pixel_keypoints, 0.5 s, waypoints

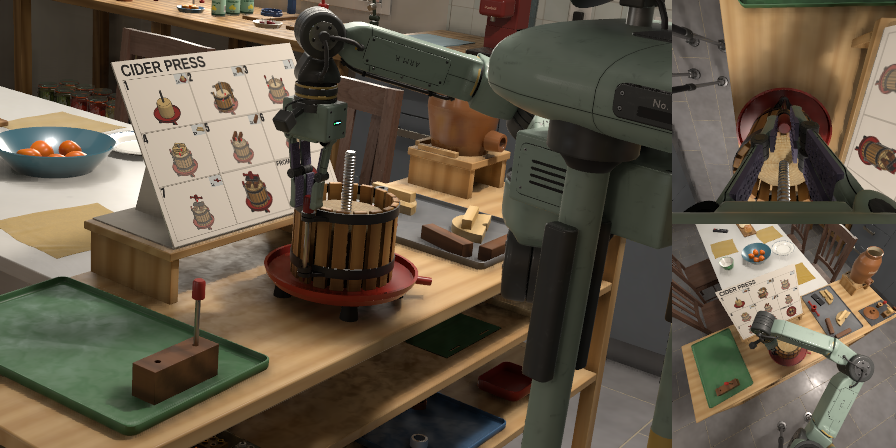R -40 -43 1615, -7 95 32, -80 -24 55, 15. Base. Camera 657, 8 -95 -31

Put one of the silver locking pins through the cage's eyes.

R478342500487463497459451503
